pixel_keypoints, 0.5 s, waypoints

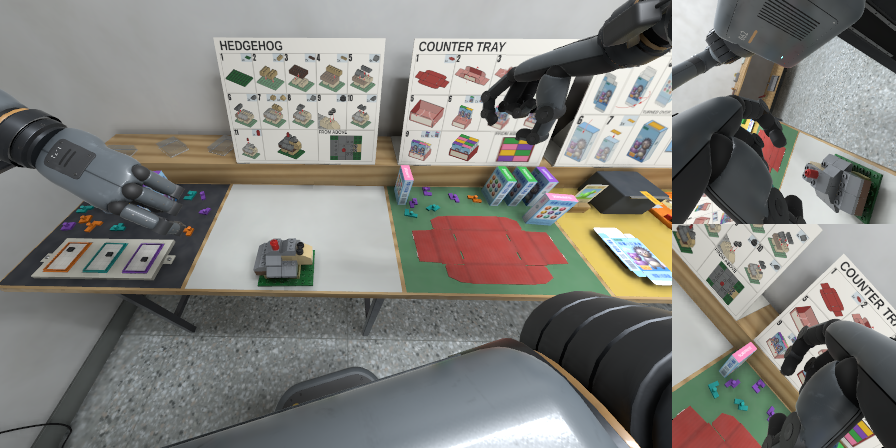R 282 -154 371, 1 64 77, -25 -74 62, 23, tips 17 19 108, 26 74 109, 6 44 74, -13 40 66. L -246 -13 339, 32 34 89, -85 -31 42, 31, tips 17 -14 109, 27 -79 110, 6 -43 75, -13 -40 66. Head -14 51. Camera 493, 0 -63 -77

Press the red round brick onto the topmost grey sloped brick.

R723223501678371497658350505t500500500i499500500m500500500r500500500 L225430520325484516344499511t500500500i499500500m500500500r500500500
